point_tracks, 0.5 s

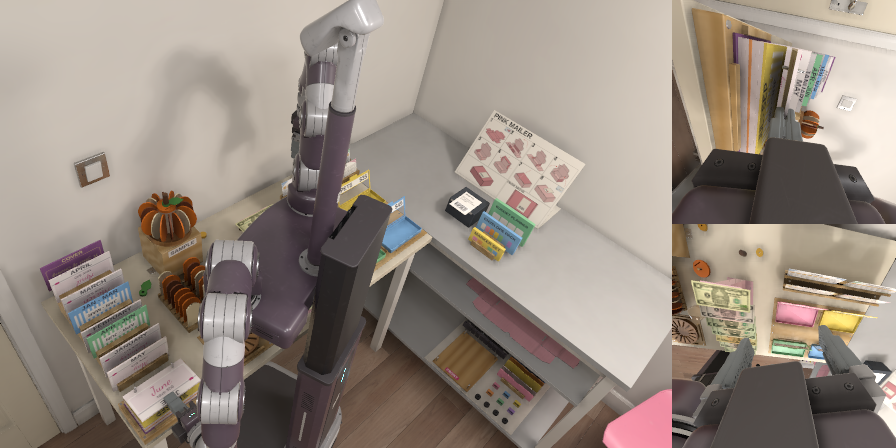R -102 -244 1710, -14 69 71, 43 -60 67, 94. L -419 447 1372, -71 -42 56, -1 -79 -61, 3. Base. Camera 1434, 13 -69 -71
0: (306.5, 114.3, 1.625)
1: (294.0, 155.2, 1.672)
2: (311.1, 137.0, 1.748)
10: (196.9, 429.0, 1.304)
11: (169.4, 396.2, 1.365)
12: (171.1, 401.5, 1.378)
base: (0.000, 0.000, 0.000)

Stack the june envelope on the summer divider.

0: (306.5, 114.3, 1.625)
1: (294.1, 155.2, 1.672)
2: (311.1, 137.0, 1.748)
10: (197.3, 429.7, 1.309)
11: (169.2, 395.2, 1.365)
12: (172.2, 404.0, 1.388)
